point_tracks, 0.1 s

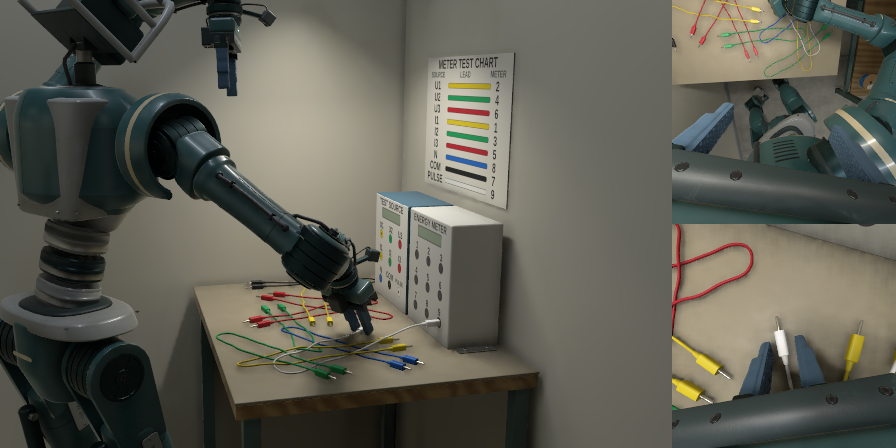R 53 214 1586, 31 80 52, 75 13 -65, 26. L -209 -267 1475, 4 100 5, 1 5 -100, 110. Base. Camera 520, 1 -98 -19
0: (343.0, 281.7, 1.524)
1: (351.8, 323.0, 1.601)
2: (368.8, 327.8, 1.571)
10: (224.2, 22.9, 1.469)
11: (222.4, 80.8, 1.410)
12: (231.2, 89.7, 1.540)
base: (0.000, 0.000, 0.000)

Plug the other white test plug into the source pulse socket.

0: (343.4, 282.8, 1.524)
1: (352.3, 324.0, 1.601)
2: (369.3, 328.9, 1.572)
10: (224.2, 22.9, 1.469)
11: (222.3, 80.8, 1.410)
12: (231.2, 89.7, 1.540)
